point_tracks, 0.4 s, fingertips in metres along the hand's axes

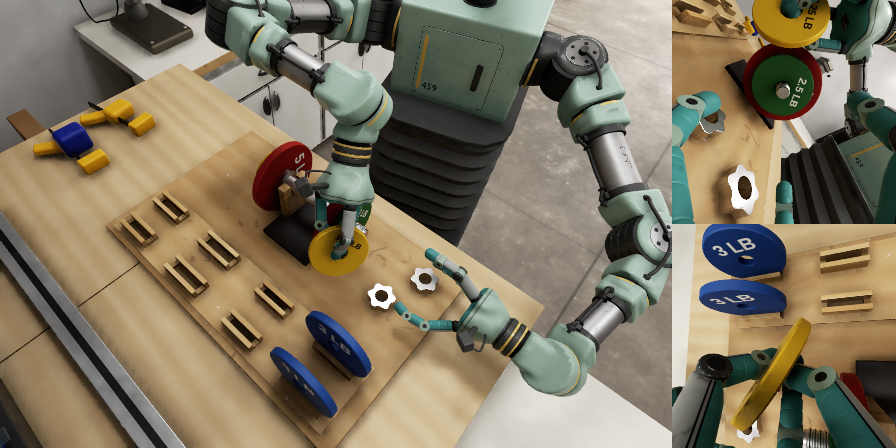R -3 43 677, -16 93 33, -27 -36 89, 6, tips 0 -10 143, -13 -7 135, 7 6 142. L 156 92 719, -75 -54 38, 1 -59 -81, 121, tips 0 68 147, 60 -34 147, -60 -34 146. Base. Camera 738, 1 -59 -81
0: (345.6, 179.3, 0.637)
1: (335.2, 252.7, 0.665)
2: (330.9, 245.9, 0.689)
3 thumb: (0.000, -0.010, 0.143)
4 index: (-0.013, -0.007, 0.135)
5 middle: (0.007, 0.006, 0.142)
10: (484.2, 318.7, 0.673)
11: (431.9, 254.4, 0.661)
12: (416.7, 293.5, 0.776)
13 thumb: (0.000, 0.068, 0.147)
14 index: (0.060, -0.034, 0.147)
15 middle: (-0.060, -0.034, 0.146)
base: (0.000, 0.000, 0.000)

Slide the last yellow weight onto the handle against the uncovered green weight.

0: (376.6, 176.5, 0.672)
1: (367.3, 249.7, 0.684)
2: (350.1, 238.7, 0.721)
3 thumb: (0.000, 0.010, 0.130)
4 index: (-0.024, -0.014, 0.122)
5 middle: (0.026, -0.015, 0.118)
10: (484.3, 318.6, 0.673)
11: (432.0, 254.2, 0.661)
12: (416.8, 293.5, 0.776)
13 thumb: (0.000, 0.069, 0.147)
14 index: (0.060, -0.034, 0.146)
15 middle: (-0.060, -0.035, 0.146)
base: (0.000, 0.000, -0.001)
